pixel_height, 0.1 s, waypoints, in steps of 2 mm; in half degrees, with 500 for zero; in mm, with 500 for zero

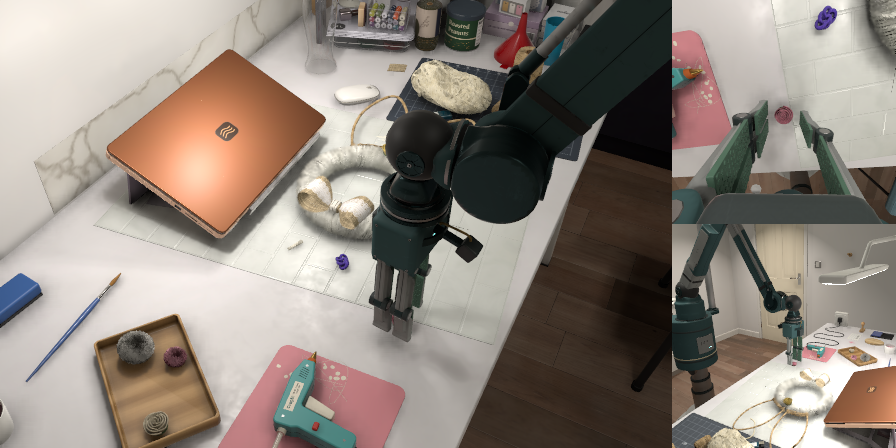R 102 798 663, 0 100 0, 55 0 83, 55. Camera 1589, 0 69 73, 100 0 0

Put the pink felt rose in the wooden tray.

R402313388500500501500
